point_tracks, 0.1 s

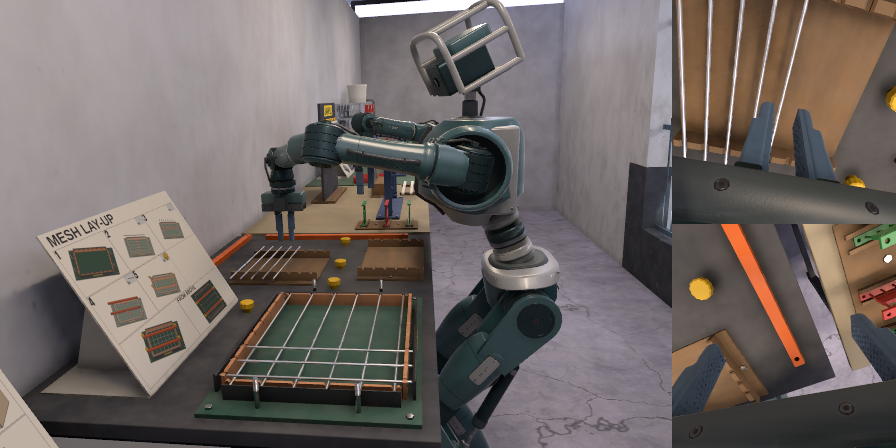R 98 -119 1755, 5 97 22, 34 -23 91, 110. L -134 33 1451, 5 97 22, 99 -1 -16, 18. Base. Camera 436, -5 -97 -22
0: (363.5, 149.6, 1.728)
1: (359.0, 190.0, 1.696)
2: (370.6, 183.3, 1.814)
10: (282.2, 191.4, 1.425)
11: (292.1, 235.2, 1.448)
12: (278.4, 235.3, 1.454)
base: (0.000, 0.000, 0.000)

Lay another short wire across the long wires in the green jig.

0: (363.5, 149.5, 1.728)
1: (359.0, 189.9, 1.696)
2: (370.6, 183.2, 1.814)
10: (283.2, 205.8, 1.433)
11: (293.0, 249.2, 1.457)
12: (279.4, 249.2, 1.463)
